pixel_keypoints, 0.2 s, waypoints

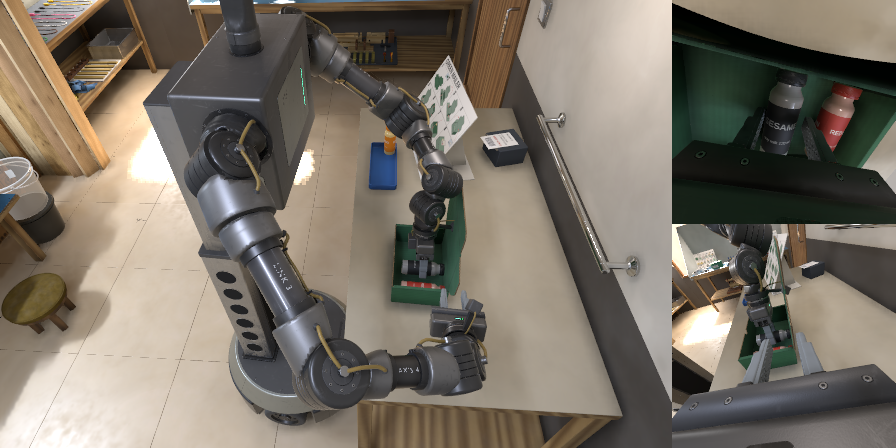R 274 167 988, 16 -48 86, 99 8 -14, 34. L 253 125 1238, 6 81 58, -14 59 -80, 53. Base. Camera 1821, -5 -68 -74

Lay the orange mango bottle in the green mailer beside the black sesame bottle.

R620659500 L587493479585557474585534477 B500500500
